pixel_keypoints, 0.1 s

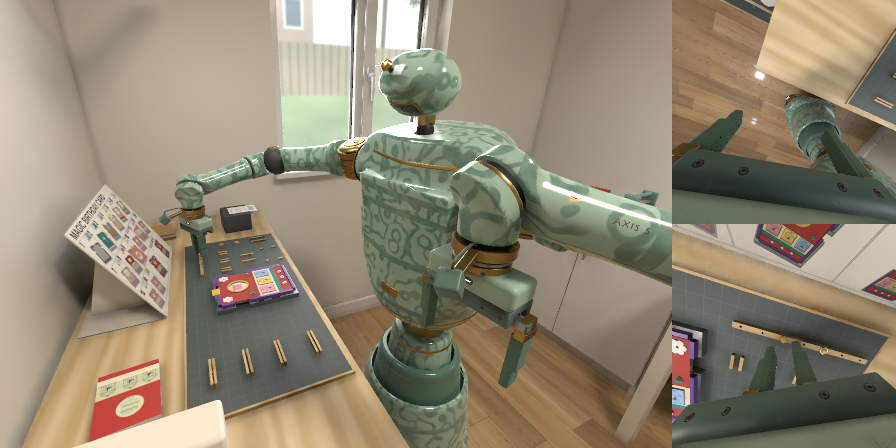R -442 89 1054, -1 92 38, -81 -23 54, 23. L 166 155 422, 0 92 39, -56 -33 76, 110. Base. Camera 555, 1 -92 -39

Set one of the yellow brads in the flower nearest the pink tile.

R359489500368543500361538500 L642556500 B500500500
